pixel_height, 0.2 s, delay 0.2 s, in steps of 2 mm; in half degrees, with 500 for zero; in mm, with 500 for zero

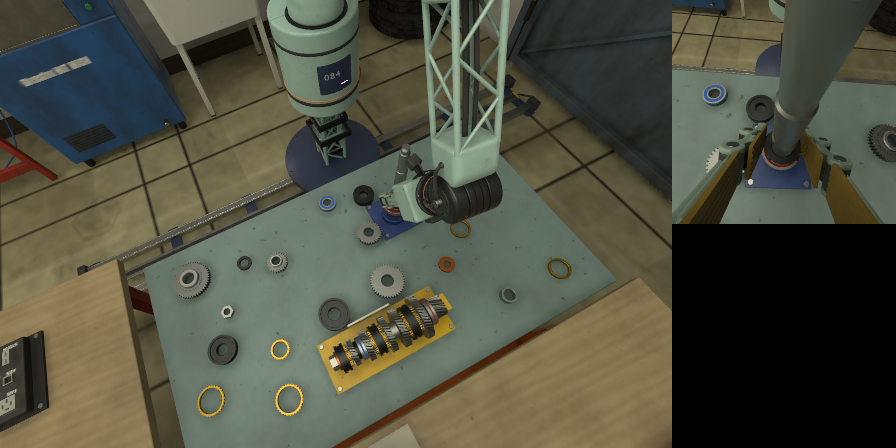R 108 758 449, -20 84 50, 93 0 37, 52. Camera 1618, -7 90 44, 100 7 0

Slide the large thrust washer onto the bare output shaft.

R396197422499500500489
